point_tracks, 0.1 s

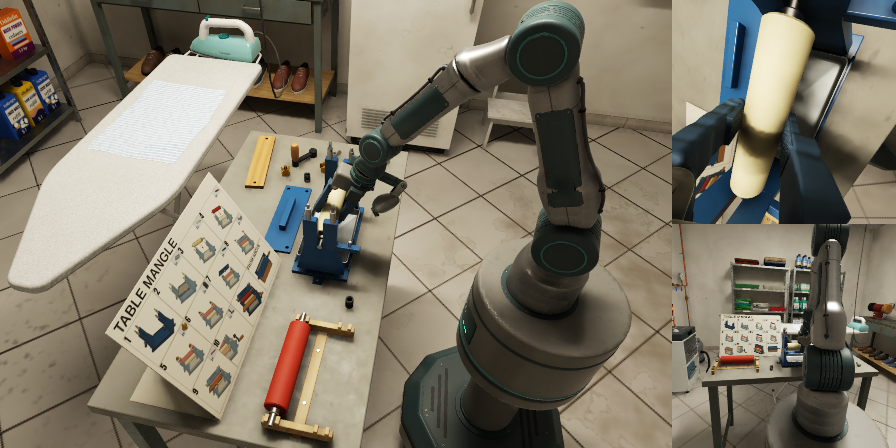R 8 -22 1188, -36 60 71, 91 40 13, 47. Base. Camera 919, 2 -71 -71
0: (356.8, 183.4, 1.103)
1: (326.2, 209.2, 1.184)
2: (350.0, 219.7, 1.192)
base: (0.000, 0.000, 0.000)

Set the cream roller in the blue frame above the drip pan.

0: (356.7, 183.1, 1.102)
1: (323.7, 208.0, 1.182)
2: (352.2, 220.6, 1.192)
